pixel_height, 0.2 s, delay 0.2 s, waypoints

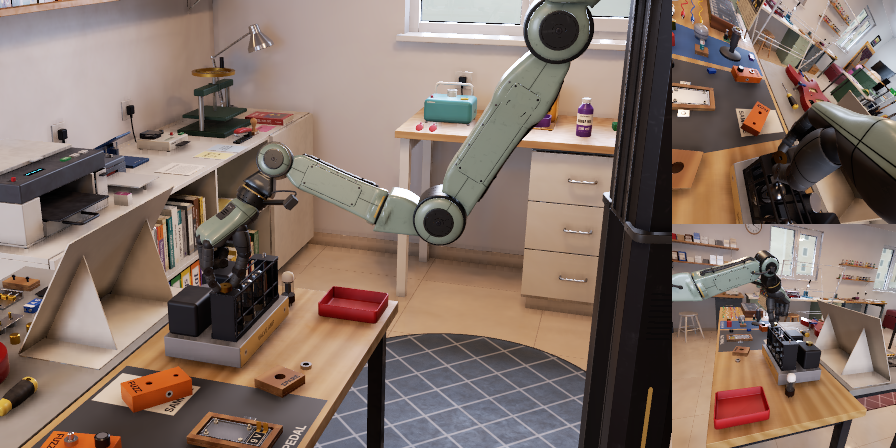R -220 665 1584, 0 100 0, -89 0 -45, 8, tips 18 36 148, 23 75 150, 8 52 81, -13 49 73. Base. Camera 839, 0 32 95, 100 0 0

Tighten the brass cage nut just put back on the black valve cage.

R224281174500514500492t504524492i503475490m500501496r500502496 B500500500
